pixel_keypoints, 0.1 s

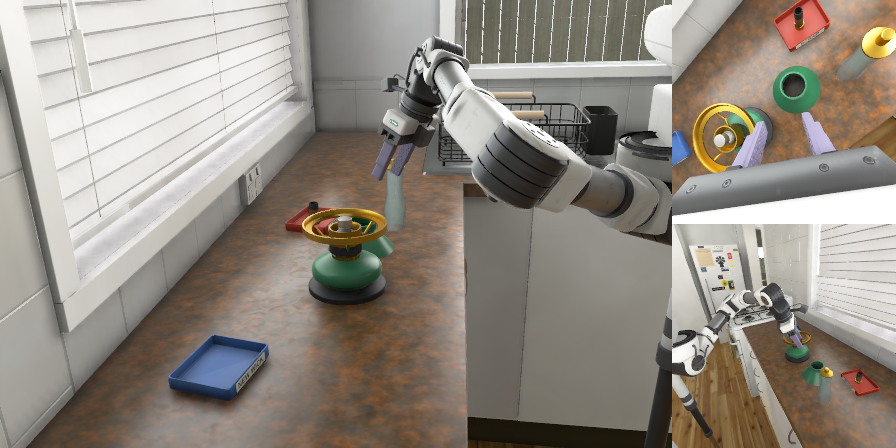R 98 -100 1180, -35 79 50, 63 -20 75, 50. Base. Camera 513, -4 -93 -36

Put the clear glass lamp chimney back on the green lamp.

R599333525555410532575403530 B500500500
